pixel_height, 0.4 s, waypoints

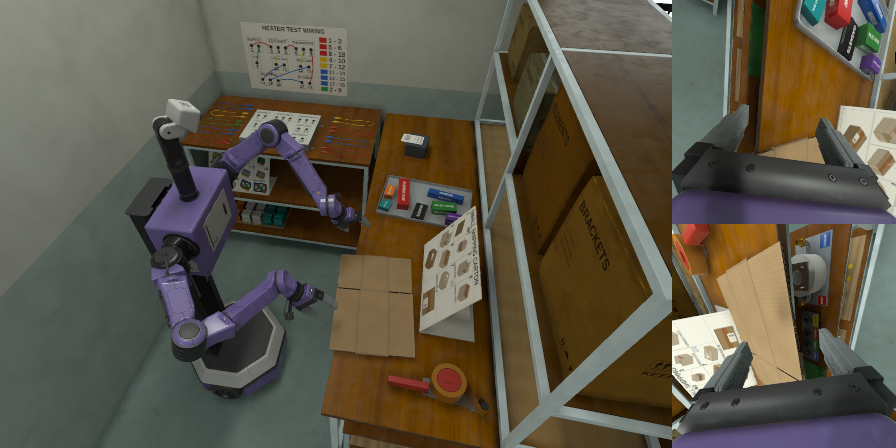R -55 1207 738, 70 71 -7, -70 71 8, 94. L 74 1180 1124, 56 80 22, 82 -51 -24, 94. Base. Camera 1276, -1 72 69, 100 1 0

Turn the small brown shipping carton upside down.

R324309068 L353257116461556485500 B500500500
